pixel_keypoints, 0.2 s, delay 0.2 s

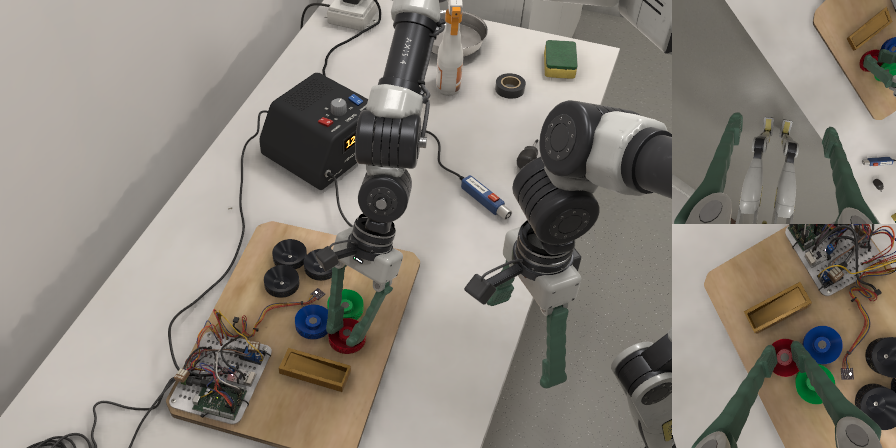R 16 167 1390, -23 86 45, -78 -44 44, 24. L 244 143 1130, 3 68 73, -37 -67 64, 124. Camera 1169, -3 -68 -73

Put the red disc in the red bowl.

R527561500524669498494642502 L700576500
